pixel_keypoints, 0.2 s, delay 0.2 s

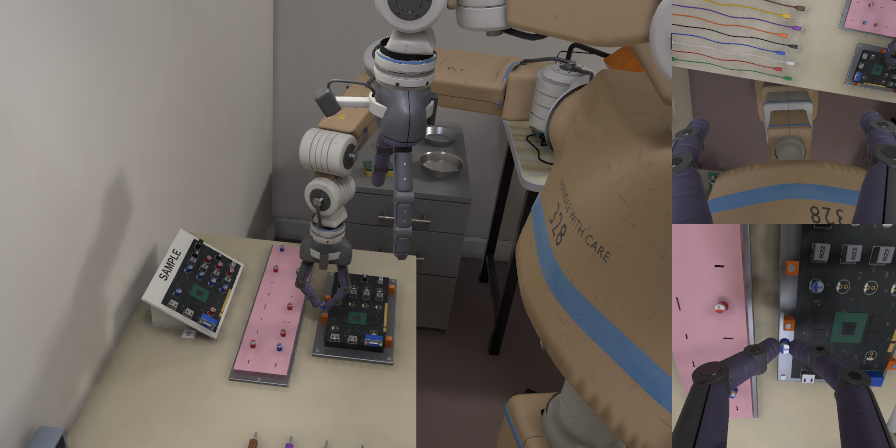R -25 143 1230, -6 84 54, 99 11 -5, 5, tips 0 -11 146, 0 11 147. L 59 -18 736, -5 84 54, -11 -54 84, 126, tips 0 75 146, 0 -74 147. Base. Camera 848, 6 -84 -54

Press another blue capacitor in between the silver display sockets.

R502555486494634486504636486t500507497i500490496 L563324500 B500500500
